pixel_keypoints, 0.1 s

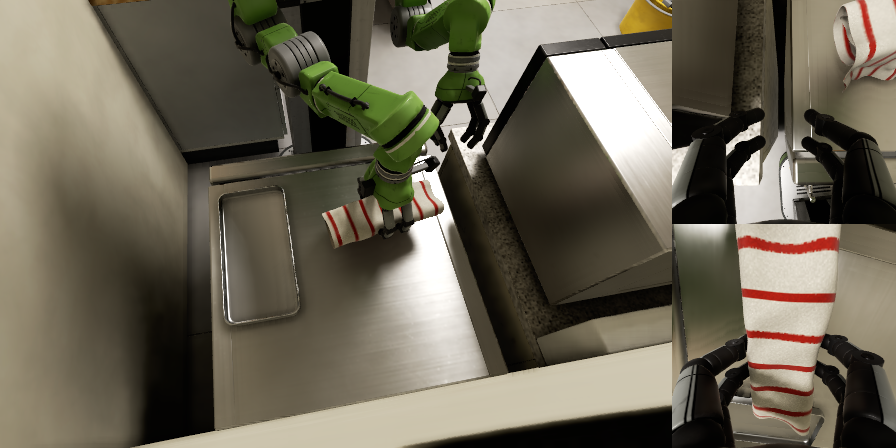R 92 -23 735, 0 44 90, 41 82 -40, 62, tips 18 -39 146, 18 39 147, -18 37 146, -18 -42 146. L 261 -183 815, 7 83 56, -99 13 -7, 43, tips 18 30 147, 18 -30 147, -18 -30 146, -18 30 147. Base. Camera 743, 0 -44 -90

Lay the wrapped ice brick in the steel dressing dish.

R553431499538461495553502503t500535489i500446477m500450478r500552480 L623291500602377500631372500i500500500m500500500r500500500 B500500500
